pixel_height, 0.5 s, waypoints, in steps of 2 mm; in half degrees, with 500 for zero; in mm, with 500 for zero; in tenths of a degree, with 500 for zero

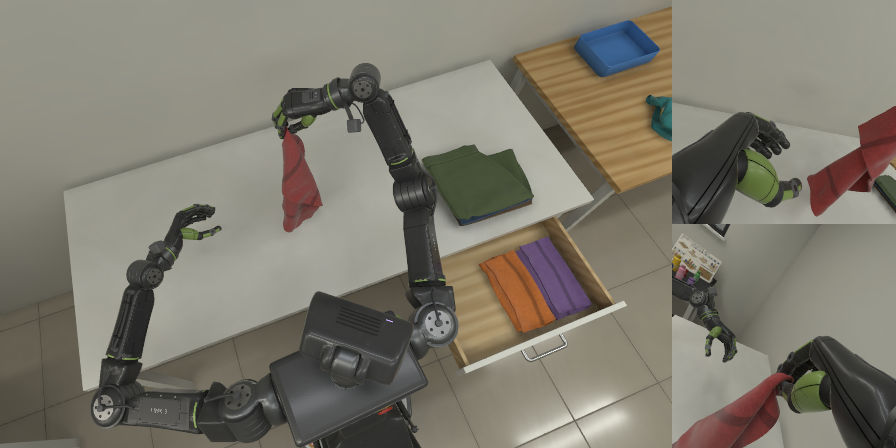R -132 781 613, -43 90 -3, -90 -44 -4, 0, tips 14 50 120, 23 57 126, 3 57 125, -13 51 121, -28 53 109. L -355 989 486, 82 42 40, 40 9 -91, 41, tips 15 -19 125, 21 -75 126, 4 -75 125, -12 -76 121, -28 -78 110. Base. Camera 2066, -2 90 43, 100 2 0

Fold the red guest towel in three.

R286132642500500500500t507528482i496476489m502490495r500501500l500502500 L212219538499500502501t501500500i500500500m500500500r500500500l500500500 B500500500
